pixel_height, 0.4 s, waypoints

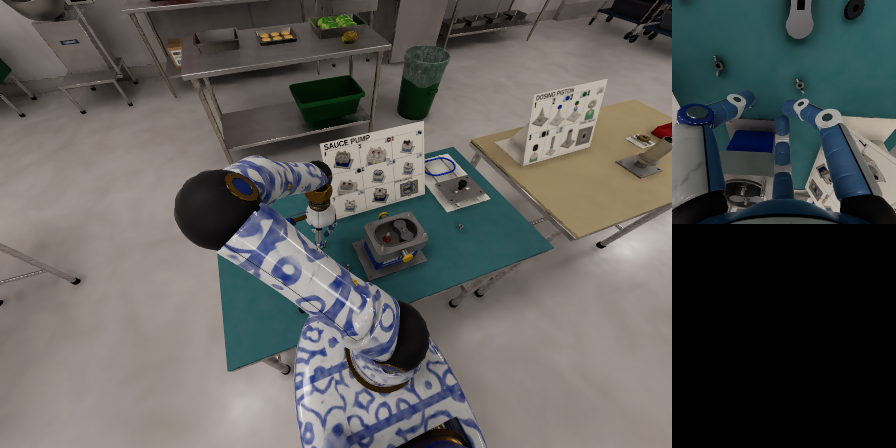R -43 668 438, 1 100 0, 11 0 99, 29, tips 0 -45 146, 12 -1 146, -10 3 148. Base. Head -20 54. Camera 808, 0 81 58, 100 0 0

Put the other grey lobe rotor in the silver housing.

R290247067500444501501t500500500i500500500m500500500 B500500500
